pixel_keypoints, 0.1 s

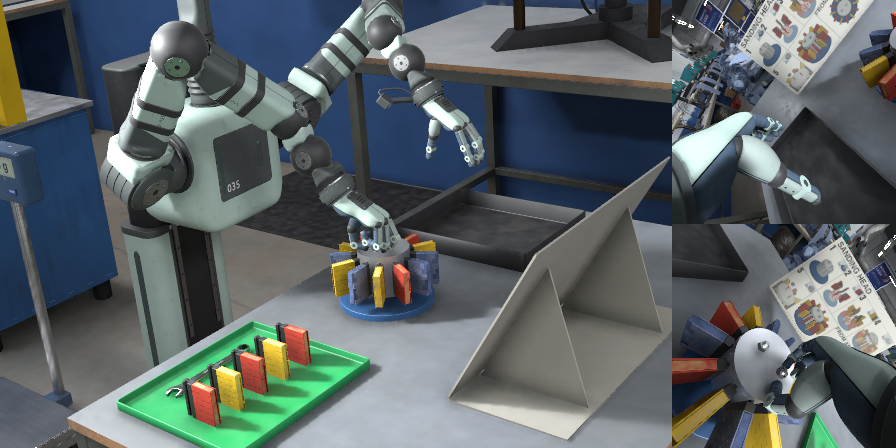R 67 50 1706, 10 92 37, 89 8 -45, 12, tips 14 22 90, 14 56 91, 5 36 62, -8 34 55. L 220 -126 1885, 10 92 38, -76 -17 62, 81, tips 13 10 103, 18 -89 104, 3 -89 105, -11 -90 102. Base. Camera 784, -9 -92 -37

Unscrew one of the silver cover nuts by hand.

R532444501531537505545545496t500501500i500501501m500500500r500500500 L610310500 B500500500
